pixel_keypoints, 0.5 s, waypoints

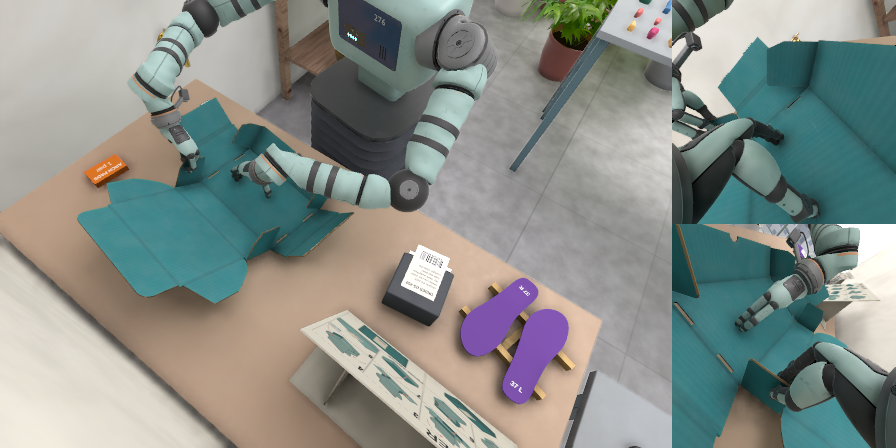R -365 -142 952, -25 58 78, 71 65 -26, 0, tips 12 32 104, 17 41 105, 6 42 104. L -219 -100 1015, -9 50 86, 83 52 -22, 81, tips 14 9 102, 18 -89 104, 5 -90 105. Base. Camera 1645, 6 -51 -86

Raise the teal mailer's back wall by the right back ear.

R376344546369397534374405534t506529484i498479489m498492496 L412404513432459511405435512t498497501i500500500m500513503 B500500500
